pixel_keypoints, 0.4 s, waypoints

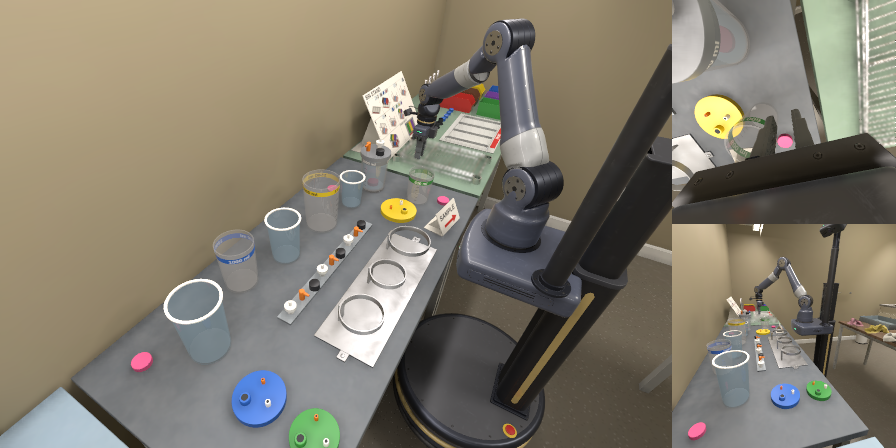R 315 -265 1352, -5 80 60, 51 -50 70, 24. Base. Camera 1636, 2 -78 -63

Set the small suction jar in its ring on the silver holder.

R591347484 B500500500
